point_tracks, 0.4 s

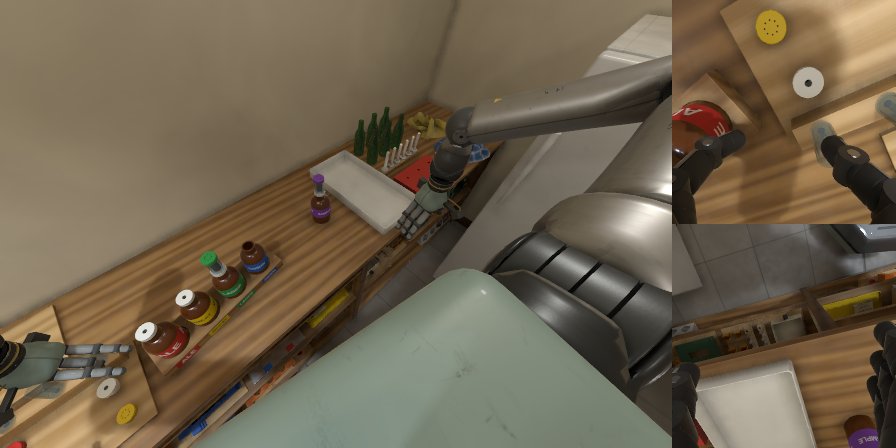R 268 -12 718, 1 61 79, -85 42 -31, 126, tips 0 -75 145, 23 74 147, 0 74 147, -23 74 147. L -585 335 527, 1 61 79, -98 17 -12, 57, tips 0 38 144, 23 -102 129, 0 -37 147, -23 -102 129. Base. Camera 1658, 0 -61 -79
0: (434.2, 191.6, 0.623)
1: (438.2, 209.8, 0.741)
2: (403.4, 229.3, 0.695)
3: (0.000, -0.075, 0.145)
4: (0.023, 0.074, 0.147)
5: (0.000, 0.074, 0.147)
6: (-0.023, 0.074, 0.147)
10: (20.8, 362.9, 0.432)
11: (58.7, 374.2, 0.522)
12: (96.4, 365.9, 0.531)
13: (0.000, 0.038, 0.144)
14: (0.023, -0.102, 0.129)
15: (0.000, -0.037, 0.147)
16: (-0.023, -0.102, 0.129)
base: (0.000, 0.000, 0.000)

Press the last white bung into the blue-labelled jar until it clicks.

0: (434.0, 191.5, 0.623)
1: (438.0, 209.8, 0.741)
2: (403.3, 229.3, 0.696)
10: (43.9, 379.5, 0.483)
11: (73.8, 387.6, 0.572)
12: (108.7, 379.4, 0.583)
16: (-0.023, -0.103, 0.129)
